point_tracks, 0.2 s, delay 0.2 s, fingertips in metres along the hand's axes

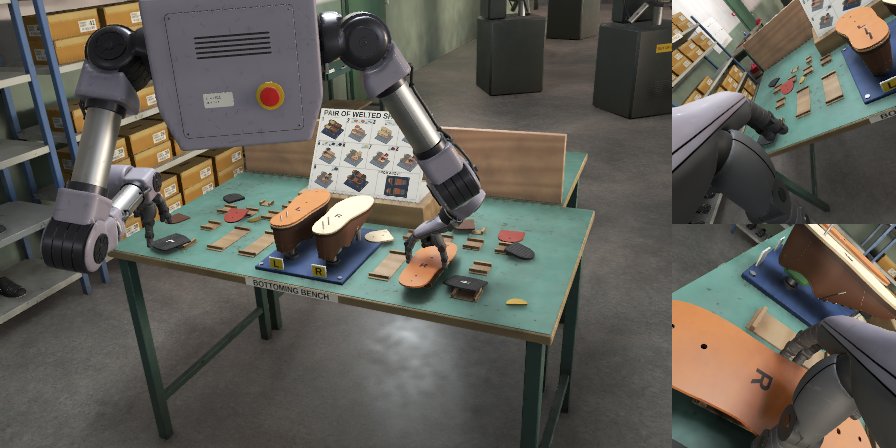R 249 101 1735, 6 91 40, -86 -15 48, 87, tips 15 -3 124, 25 97 126, 5 100 125, -12 41 58, -27 38 53. L -445 14 1592, 6 84 54, -12 55 -83, 96, tips 15 10 124, 25 -100 126, 5 -104 126, -11 -40 66, -27 -37 59. Base. Camera 837, -7 -91 -40
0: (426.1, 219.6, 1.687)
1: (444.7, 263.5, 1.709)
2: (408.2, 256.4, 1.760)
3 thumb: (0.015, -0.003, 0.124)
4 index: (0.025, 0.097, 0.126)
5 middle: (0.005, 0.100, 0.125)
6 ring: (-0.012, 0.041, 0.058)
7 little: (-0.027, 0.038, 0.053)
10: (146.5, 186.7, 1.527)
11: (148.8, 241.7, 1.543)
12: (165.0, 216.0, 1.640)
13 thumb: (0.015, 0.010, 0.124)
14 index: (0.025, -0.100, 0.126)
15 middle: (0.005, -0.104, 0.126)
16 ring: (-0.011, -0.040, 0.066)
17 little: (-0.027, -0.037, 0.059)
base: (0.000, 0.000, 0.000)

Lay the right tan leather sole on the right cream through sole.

0: (426.0, 213.2, 1.679)
1: (442.1, 256.9, 1.705)
2: (410.5, 250.8, 1.750)
3 thumb: (0.016, 0.013, 0.126)
4 index: (0.025, 0.089, 0.127)
5 middle: (0.005, 0.091, 0.126)
6 ring: (-0.012, 0.042, 0.056)
7 little: (-0.027, 0.039, 0.052)
10: (146.6, 186.7, 1.527)
11: (148.8, 241.7, 1.544)
12: (165.0, 216.0, 1.640)
14 index: (0.025, -0.104, 0.125)
17 little: (-0.027, -0.037, 0.060)
